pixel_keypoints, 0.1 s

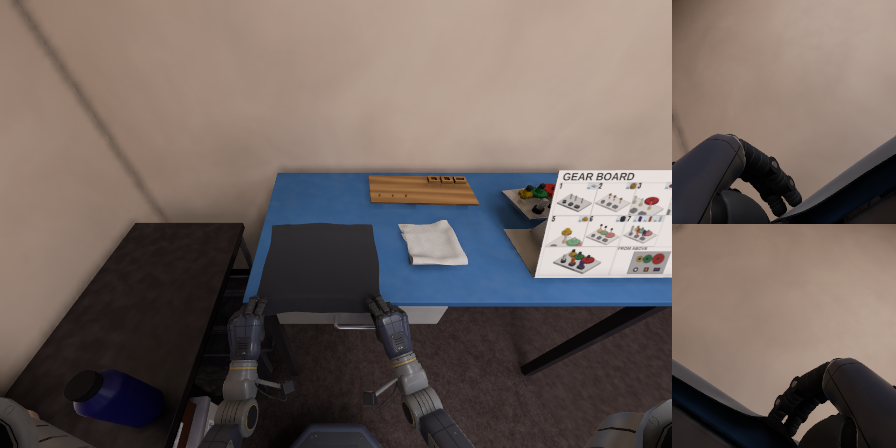R 95 217 683, -28 -34 90, -12 -91 -39, 16, tips 15 31 125, 24 62 125, 6 62 125, -10 41 57, -21 41 52. L -197 216 679, -3 -38 93, 2 93 38, 4, tips 15 -39 123, 24 -58 126, 6 -59 125, -10 -42 60, -22 -41 54. Base. Head 0 46. Camera 1477, 0 -70 -72

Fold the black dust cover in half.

R557672489535626486535617495t501516495i499492498m500492498r499501499l500500500 L411675496425624495424617499t501494498i499507498m500505498r500499498l500500499 B500500500
